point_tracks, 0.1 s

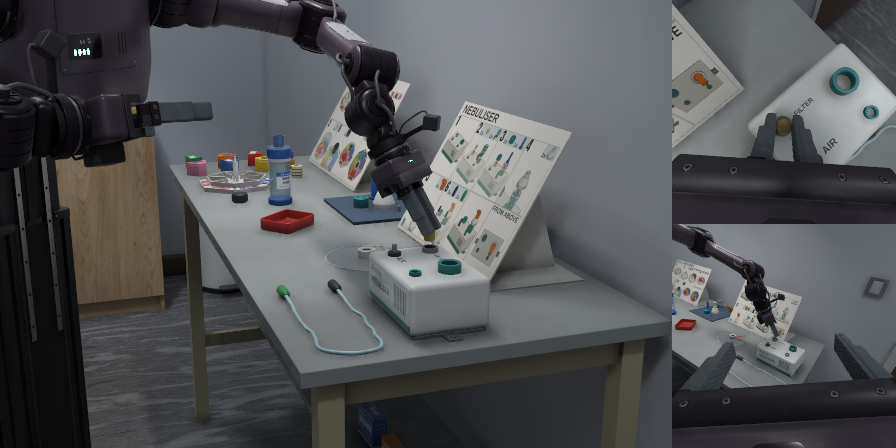R -193 -122 1029, 71 -13 69, 69 -8 -72, 110. L 151 3 1421, 46 89 -2, -49 24 -84, 17. Base. Camera 1312, -1 -96 -27
0: (77.3, 124.4, 0.946)
1: (141.1, 128.0, 1.076)
2: (203.0, 109.5, 0.983)
10: (393.8, 159.0, 1.424)
11: (423.7, 227.4, 1.406)
12: (432.8, 221.9, 1.437)
base: (0.000, 0.000, 0.000)

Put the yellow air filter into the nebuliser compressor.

0: (77.2, 124.5, 0.946)
1: (141.1, 128.2, 1.076)
2: (203.0, 109.5, 0.982)
10: (393.6, 160.7, 1.424)
11: (424.0, 228.8, 1.408)
12: (432.2, 223.9, 1.435)
